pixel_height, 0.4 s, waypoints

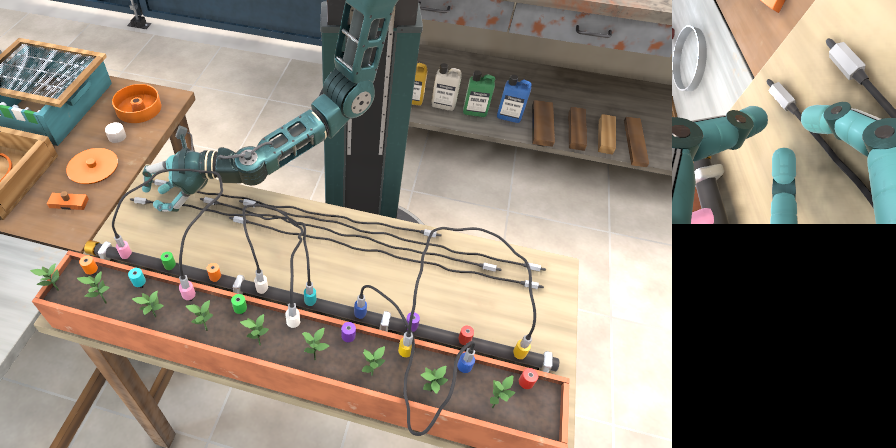R -399 940 849, -76 65 4, 65 76 -3, 30, tips 0 -22 152, 20 12 152, -20 12 152. Base. Camera 982, 0 78 63, 100 0 0

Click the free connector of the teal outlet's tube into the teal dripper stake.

R146194027500476500499t500500500i500500500m501499500 B500500500
